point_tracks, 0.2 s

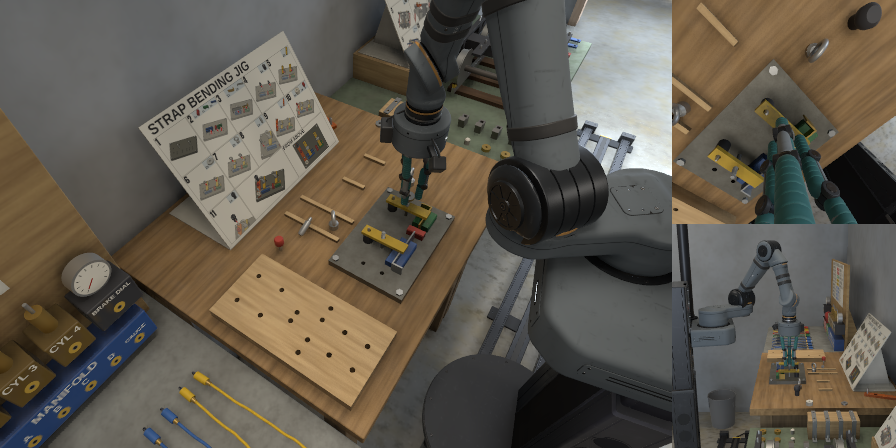R 155 -65 896, 2 64 77, 56 -64 52, 23. Base. Camera 741, -2 -63 -77
0: (415.9, 148.3, 0.804)
1: (403.5, 198.6, 0.885)
2: (413.3, 186.1, 0.908)
base: (0.000, 0.000, 0.000)

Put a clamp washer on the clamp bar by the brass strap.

0: (416.3, 149.8, 0.807)
1: (404.9, 198.6, 0.891)
2: (412.8, 188.5, 0.909)
